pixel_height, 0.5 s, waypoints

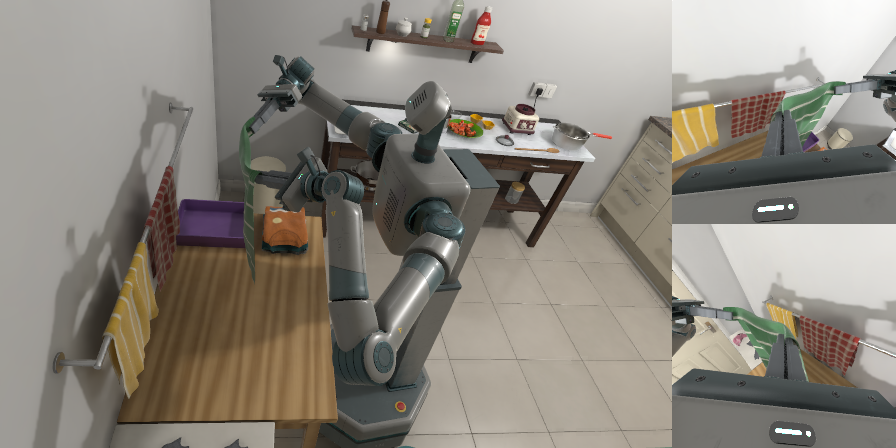R -152 635 1126, -45 37 -82, -73 38 57, 2. L -101 636 891, -73 37 57, 45 -37 81, 2. Base. Camera 1238, 9 65 76, 99 -13 0

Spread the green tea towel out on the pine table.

R262134587504502481499 L268184586504502481499 B500500500
